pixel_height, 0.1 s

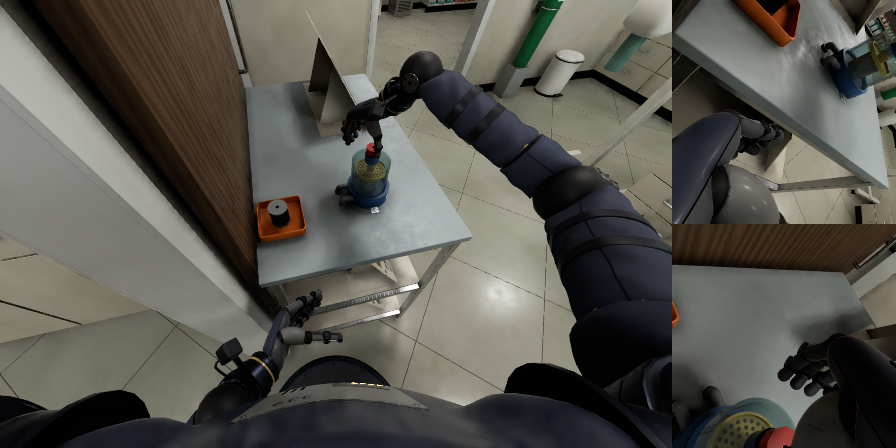R 63 401 525, 1 100 2, -75 0 66, 72, tips 11 -2 124, 21 84 125, 4 84 125, -13 85 122, -28 86 109. L -22 517 138, 93 17 33, 37 -43 -82, 96, tips 15 12 123, 21 -106 124, 4 -106 125, -13 -107 122, -28 -104 102. Camera 572, 0 82 57, 100 0 0

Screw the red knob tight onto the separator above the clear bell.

R351142170500492501493t506508501i500500500m500500500r500500500l500500500 L324313055500500500500
